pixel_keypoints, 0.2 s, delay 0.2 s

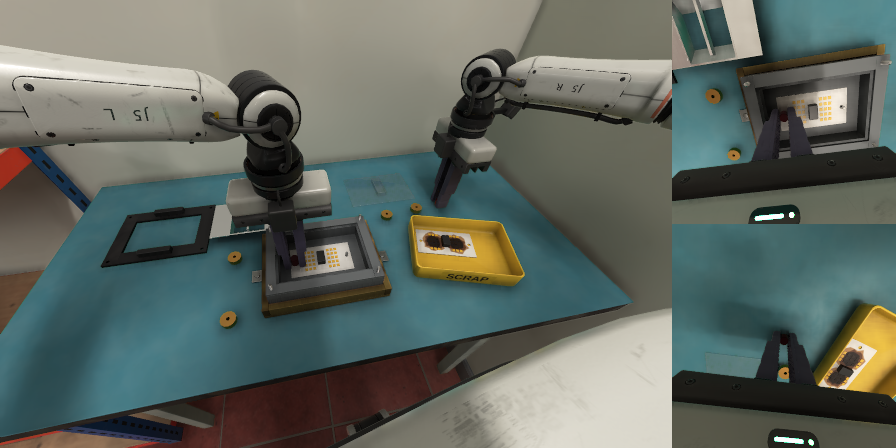R 239 -57 588, 0 69 73, 18 72 -67, 13. L -73 62 447, 0 68 73, 98 -14 12, 13. Base. Camera 406, 0 -68 -73

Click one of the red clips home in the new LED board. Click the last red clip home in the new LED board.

R619390494599455488604464503 L447473491471545494443551490
